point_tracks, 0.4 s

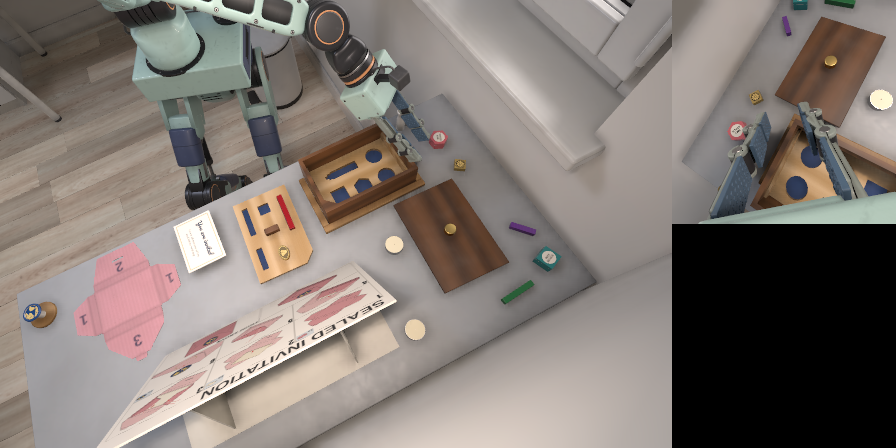R 155 -159 722, 62 50 60, -39 86 -32, 40. Base. Camera 748, -9 -39 -92
0: (380.7, 98.4, 0.650)
1: (419.2, 129.5, 0.731)
2: (409.3, 153.9, 0.712)
base: (0.000, 0.000, 0.000)

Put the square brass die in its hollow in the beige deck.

0: (413.2, 114.4, 0.700)
1: (445.6, 136.1, 0.785)
2: (442.6, 159.9, 0.764)
